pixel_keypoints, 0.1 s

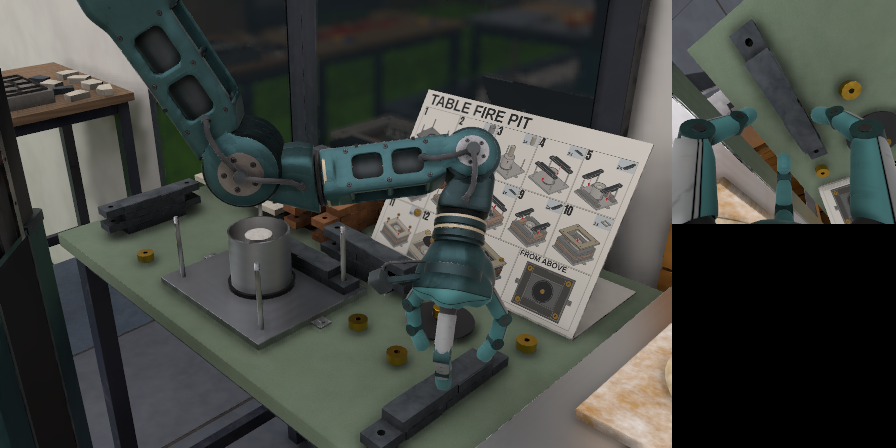R 141 162 863, 2 90 44, 31 -42 85, 73, tips 0 -45 152, 39 22 153, -38 22 152. Base. Camera 603, -2 -90 -44

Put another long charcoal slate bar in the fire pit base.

R617575504604736501618667505t500500500i499500500m500500500 B500500500
